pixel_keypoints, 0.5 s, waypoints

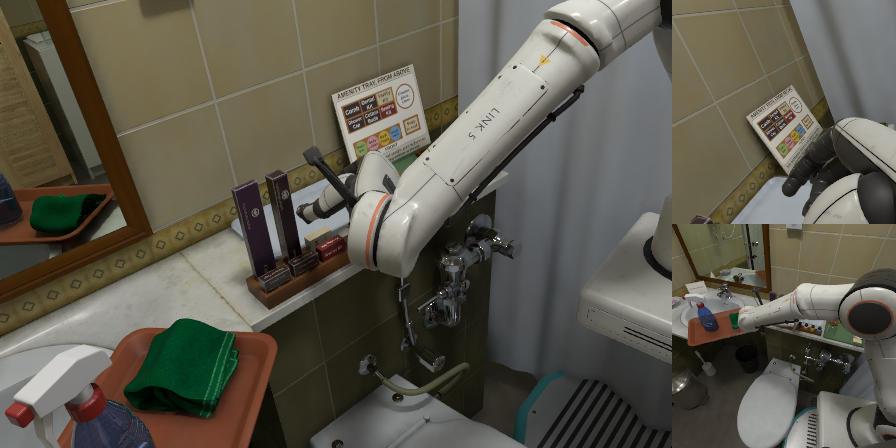R -21 -48 859, -57 14 81, 60 -59 53, 45, tips 21 22 174, 21 113 176, 9 62 106, -14 57 94, -30 55 85. Base. Camera 577, -12 -83 -55

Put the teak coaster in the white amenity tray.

R541374563502443562511422547t502518481i503477481m500500500r500500500l500500500 B500500500
